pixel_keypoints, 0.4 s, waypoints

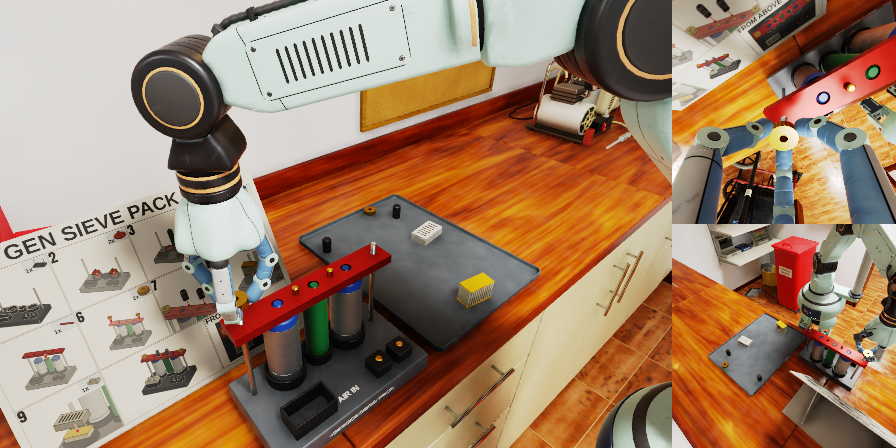R -120 90 501, 2 83 56, 93 19 -32, 24, tips 0 -21 146, 18 10 146, -16 9 146. Base. Camera 570, -2 -83 -55

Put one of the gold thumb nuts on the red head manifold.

R384500516391619509411627519t500513494i484489491m515491492 B500500500
